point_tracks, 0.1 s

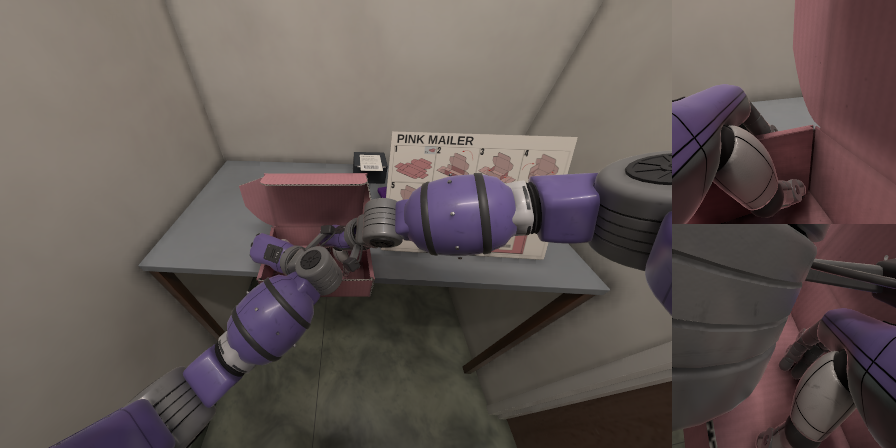R -9 99 560, 0 72 70, -75 -46 47, 62, tips 14 6 124, 20 83 125, 4 83 125, -13 85 122. L -167 55 584, -23 9 97, 93 32 19, 7, tips 17 -28 123, 21 -53 126, 4 -47 125, -13 -47 122. Base. Head 4 44. Camera 475, 0 -72 -69
0: (330.8, 228.9, 0.477)
1: (343.9, 271.7, 0.541)
2: (319.4, 253.8, 0.580)
3: (0.014, 0.006, 0.124)
4: (0.020, 0.083, 0.125)
5: (0.004, 0.083, 0.125)
6: (-0.013, 0.085, 0.122)
10: (268.2, 244.6, 0.468)
11: (276.2, 245.8, 0.587)
12: (265.9, 242.7, 0.581)
13: (0.017, -0.028, 0.123)
14: (0.021, -0.053, 0.126)
15: (0.004, -0.047, 0.125)
16: (-0.013, -0.047, 0.122)
base: (0.000, 0.000, 0.000)
head: (0.061, 0.765)

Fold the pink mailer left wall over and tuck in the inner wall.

0: (332.5, 235.6, 0.490)
1: (343.1, 275.3, 0.557)
2: (323.4, 260.8, 0.589)
3: (0.016, 0.013, 0.124)
4: (0.021, 0.082, 0.125)
5: (0.004, 0.084, 0.126)
10: (263.7, 242.5, 0.465)
11: (277.9, 244.1, 0.584)
12: (270.5, 241.8, 0.583)
13: (0.018, -0.027, 0.122)
16: (-0.013, -0.049, 0.122)
